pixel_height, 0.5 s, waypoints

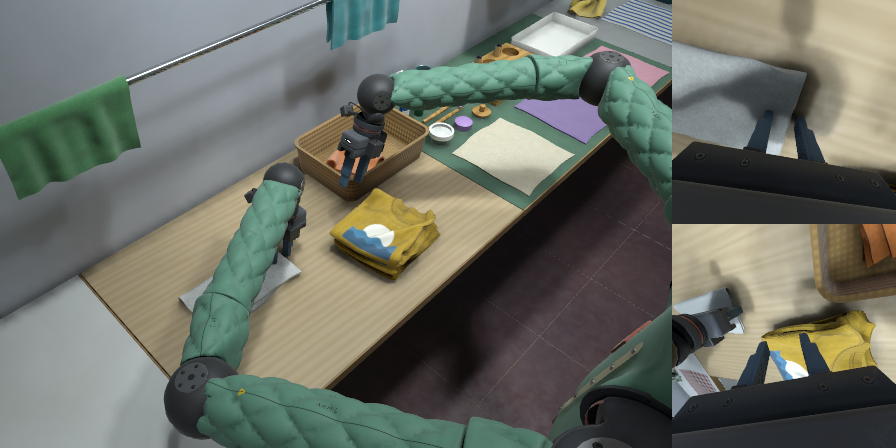R 51 877 1008, -24 94 -24, 66 34 67, 43. L -114 1011 892, -9 99 -8, 70 12 70, 31. Base. Camera 1027, 1 71 70, 100 -2 0

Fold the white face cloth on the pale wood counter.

R350178150 L277255015495500504481 B500500500
